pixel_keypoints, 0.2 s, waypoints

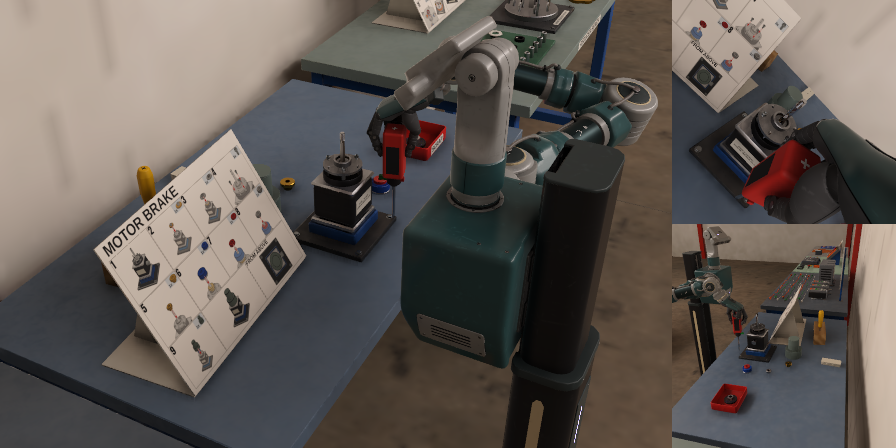R 115 -148 1685, 1 82 57, -97 -14 21, 35, tips 15 20 124, 24 71 126, 6 71 125, -10 42 56, -22 41 51. Base. Camera 1803, -2 -82 -57

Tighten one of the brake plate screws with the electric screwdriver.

R557306501564389502545385500t504544482i497477493m499478491r500500500l501499501 B500500500
